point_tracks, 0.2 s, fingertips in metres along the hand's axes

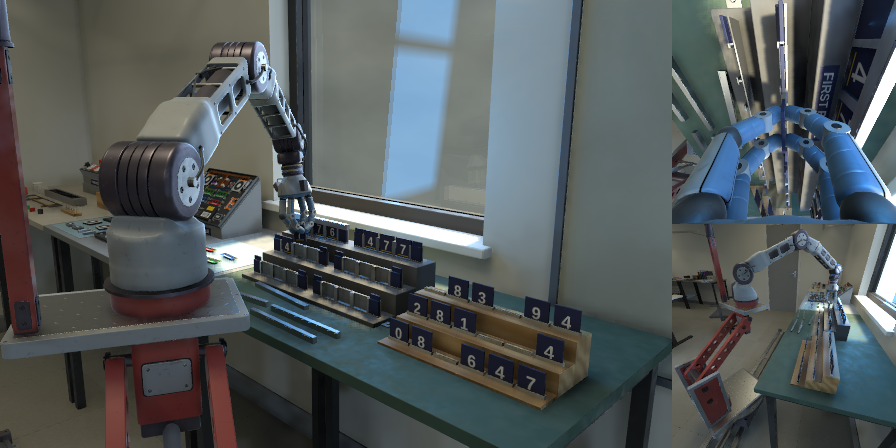R -102 13 1627, 12 99 9, 73 -15 66, 0, tips 18 -8 146, 18 7 146, -18 7 146, -18 -8 146. Base. Camera 516, 0 -98 -22
0: (293.1, 184.9, 1.616)
1: (295.8, 228.0, 1.620)
2: (301.3, 226.9, 1.634)
3 thumb: (0.018, -0.008, 0.146)
4 index: (0.018, 0.007, 0.146)
5 middle: (-0.018, 0.007, 0.146)
6 ring: (-0.018, -0.008, 0.146)
base: (0.000, 0.000, 0.000)

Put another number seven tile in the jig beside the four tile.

0: (293.3, 186.7, 1.617)
1: (295.8, 229.8, 1.621)
2: (301.3, 228.7, 1.635)
3 thumb: (0.018, 0.004, 0.141)
4 index: (0.018, -0.010, 0.139)
5 middle: (-0.018, -0.008, 0.138)
6 ring: (-0.018, 0.007, 0.139)
